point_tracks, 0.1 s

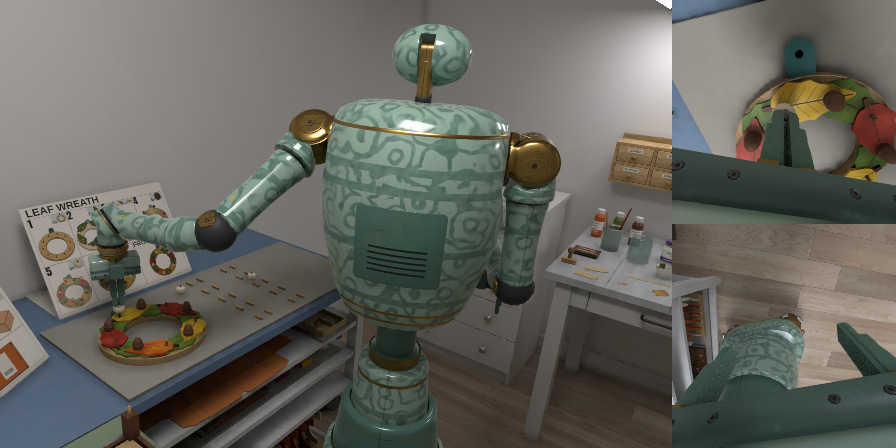R 424 247 1595, -6 94 33, 97 14 -22, 110. L -541 189 1309, -5 94 33, 88 -12 46, 4. Base. Camera 1530, 6 -94 -33
0: (481.1, 268.6, 1.555)
1: (453.4, 301.2, 1.609)
2: (497.4, 308.5, 1.580)
10: (112.9, 254.6, 1.269)
11: (122.3, 298.3, 1.314)
12: (112.1, 300.0, 1.304)
base: (0.000, 0.000, 0.000)

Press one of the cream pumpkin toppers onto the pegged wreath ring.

0: (481.2, 268.7, 1.555)
1: (453.4, 301.2, 1.609)
2: (497.5, 308.6, 1.580)
10: (113.3, 254.9, 1.268)
11: (122.0, 298.6, 1.313)
12: (112.9, 300.2, 1.303)
